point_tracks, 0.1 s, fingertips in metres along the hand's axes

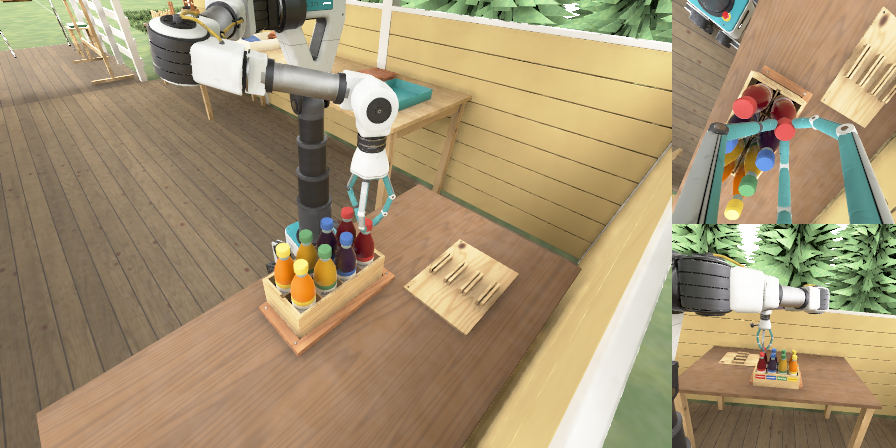R 74 -3 774, 0 77 64, 67 47 -57, 25, tips 0 -17 198, 17 10 199, -16 10 199. Base. Camera 721, 2 -76 -66
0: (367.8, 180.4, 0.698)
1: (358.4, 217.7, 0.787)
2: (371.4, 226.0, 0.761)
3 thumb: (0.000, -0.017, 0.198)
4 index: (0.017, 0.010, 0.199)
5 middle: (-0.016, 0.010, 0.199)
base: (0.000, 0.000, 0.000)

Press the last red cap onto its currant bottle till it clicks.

0: (367.8, 179.7, 0.697)
1: (360.5, 218.4, 0.781)
2: (369.3, 224.0, 0.764)
3 thumb: (0.000, 0.006, 0.190)
4 index: (-0.014, -0.008, 0.184)
5 middle: (0.014, -0.008, 0.185)
